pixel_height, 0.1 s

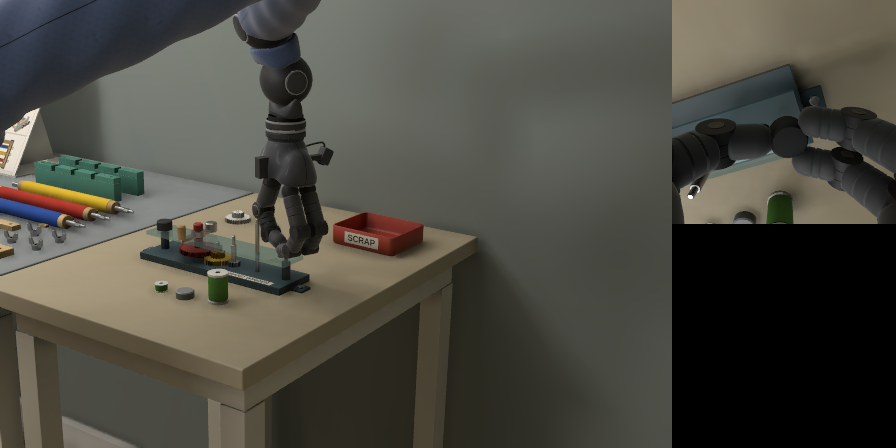R -68 449 1344, 0 100 0, 57 0 -82, 14, tips 0 -19 158, 15 19 160, -15 17 159. Base. Camera 506, 1 29 96, 100 -2 0

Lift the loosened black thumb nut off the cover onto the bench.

R284247063500500500486t500507497i500494497m500496498 B500500500
